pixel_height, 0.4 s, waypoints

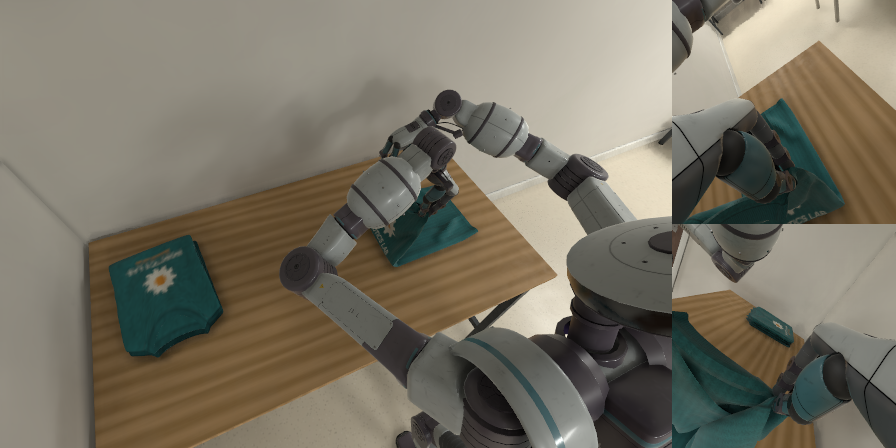R 212 824 858, -29 95 -12, -87 -31 -38, 0, tips 21 46 154, 30 64 155, 6 62 154. L 303 826 662, -30 95 -13, -86 -32 -39, 0, tips 21 -43 154, 29 -64 155, 7 -62 154. Base. Camera 1080, 2 81 59, 100 -3 0

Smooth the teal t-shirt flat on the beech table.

R403168214496499506500t505537484i499475488m501489494 L438213211497500506500t505462484i500522489m499511494 B500500500
